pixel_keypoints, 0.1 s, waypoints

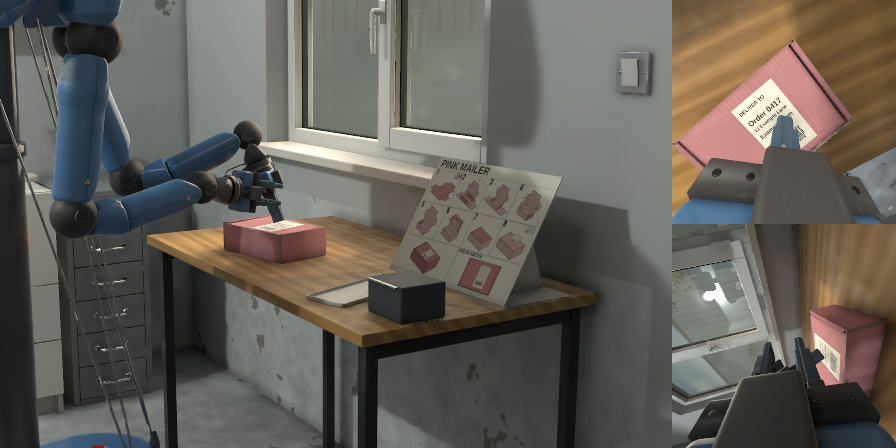R -148 -73 2424, 71 5 70, -13 99 7, 30. L -150 -18 2565, 34 93 13, -11 18 -98, 0. Base. Camera 1312, 0 -98 -18

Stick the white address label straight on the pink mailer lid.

R399449500440439500437469500 L420424496 B500500500
